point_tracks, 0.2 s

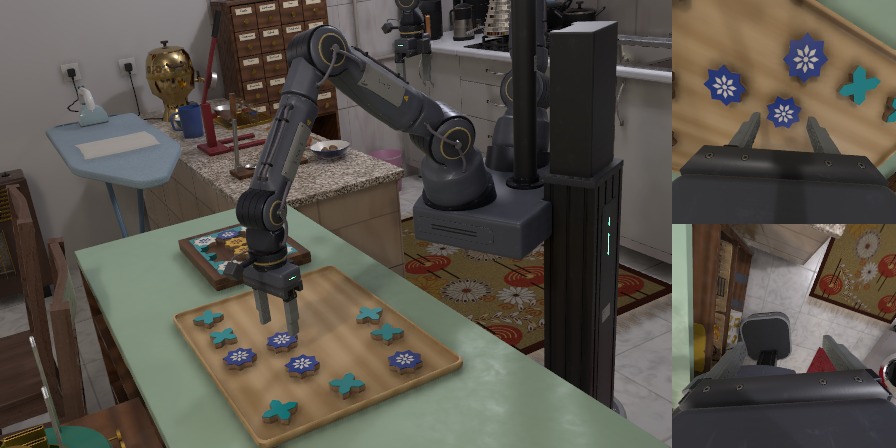R 220 -398 1978, 11 92 36, 63 -35 69, 110. L -106 182 1317, 10 92 37, -72 -18 67, 67. Base. Camera 694, -11 -92 -36
0: (411.2, 35.7, 1.934)
1: (400.9, 84.7, 1.933)
2: (427.0, 75.0, 2.023)
10: (268.8, 262.8, 1.273)
11: (262.4, 315.1, 1.346)
12: (293.9, 328.0, 1.288)
base: (0.000, 0.000, 0.000)

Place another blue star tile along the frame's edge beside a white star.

0: (411.3, 35.7, 1.934)
1: (400.9, 84.7, 1.933)
2: (427.0, 75.0, 2.023)
10: (269.7, 268.7, 1.278)
11: (263.3, 320.5, 1.351)
12: (294.7, 333.5, 1.293)
